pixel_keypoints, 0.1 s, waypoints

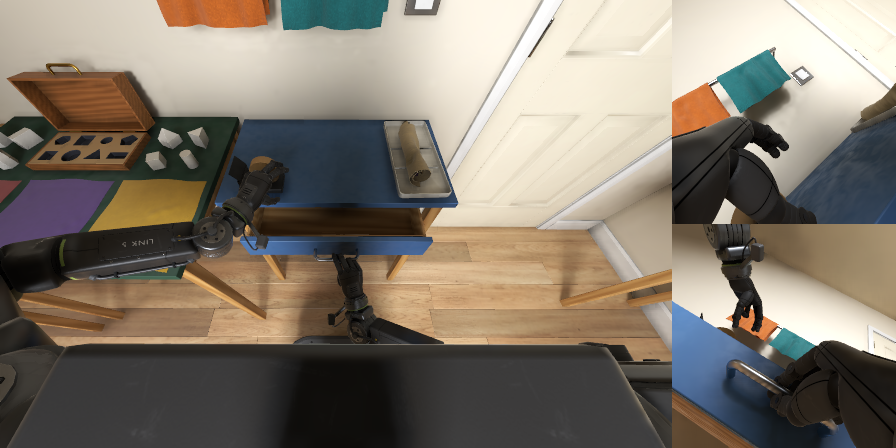R 3 93 635, -31 -72 63, -5 -65 -76, 0, tips 14 38 103, 21 44 106, 4 34 101, -9 36 47, -18 35 43. L -140 -98 557, 33 -25 91, -28 90 34, 66, tips 12 0 104, 20 -78 106, 5 -79 105, -8 -34 55, -18 -32 50. Base. Head 0 58. Camera 1313, 0 -53 -85

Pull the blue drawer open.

R515614485500557487500551487t505534475i492475485m499493495r500500500l500500500 L410447496440466499447412495t500501500i499499500m500500500r500500500l500500500 B500500500 E505498
